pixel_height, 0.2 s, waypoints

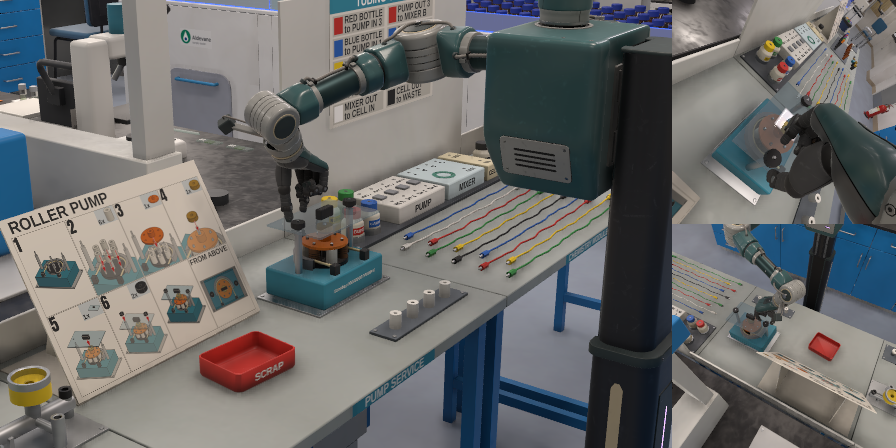R -74 584 1726, 0 100 0, 44 0 90, 23, tips 15 20 125, 15 73 125, 6 43 74, -10 40 66, -22 39 60. Base. Camera 768, 0 33 94, 100 0 0

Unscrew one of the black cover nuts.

R296214174500500500501t500500500i500500500m500500498r500500500l500500500 B499500500
